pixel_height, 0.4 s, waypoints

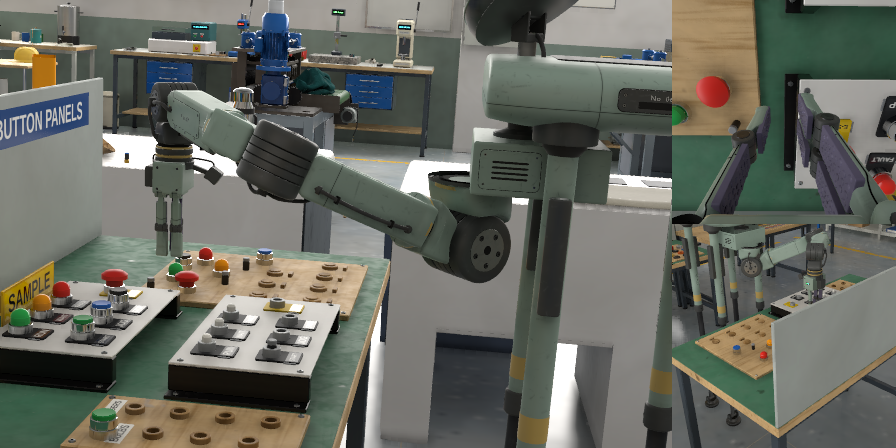R -262 419 1776, 1 100 0, -12 0 -99, 26. Base. Camera 532, 1 20 98, 100 -6 0

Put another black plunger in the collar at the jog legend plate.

R153248083500500501500 B500500500
